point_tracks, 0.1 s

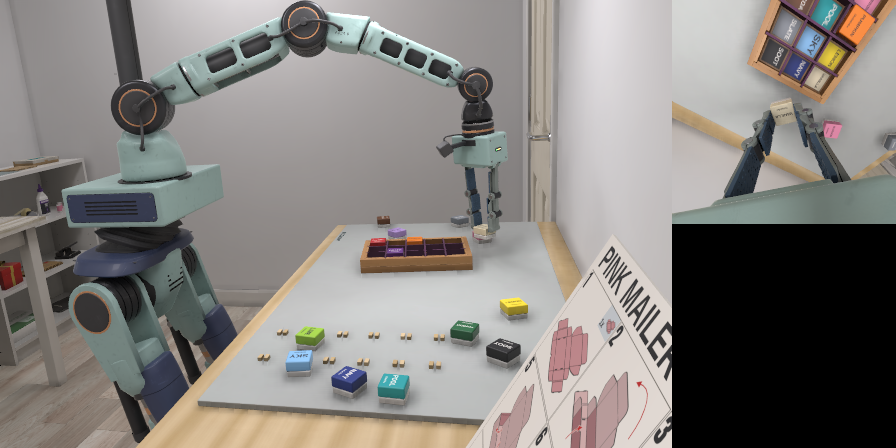R 313 -9 1210, 14 95 27, -58 -14 80, 33. Base. Camera 401, -8 -97 -24
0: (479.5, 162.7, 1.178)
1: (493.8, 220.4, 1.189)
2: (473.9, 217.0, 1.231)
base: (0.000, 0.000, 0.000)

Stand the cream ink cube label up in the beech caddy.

0: (464.9, 159.1, 1.191)
1: (478.2, 214.9, 1.214)
2: (457.6, 213.9, 1.238)
